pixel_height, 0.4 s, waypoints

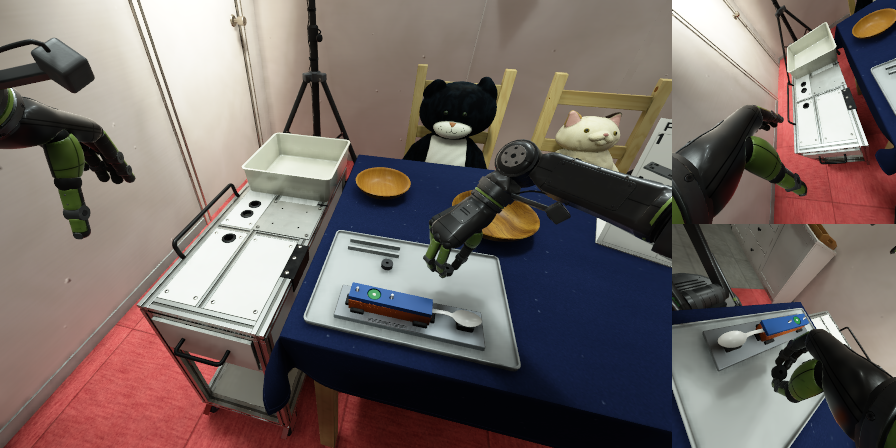R 217 444 411, 0 100 -1, -94 0 -35, 19, tips 15 28 124, 24 62 126, 7 63 125, -10 41 57, -21 41 52. L -293 222 322, 0 100 0, 12 0 -99, 96, tips 15 12 123, 21 -106 124, 4 -106 125, -13 -107 122, -28 -104 102. Base. Camera 517, 0 63 77, 100 0 0

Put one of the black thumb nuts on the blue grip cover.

R433262102500413500484t501511497i499494498m499496498r500502498l500501499 L103198295 B500500500
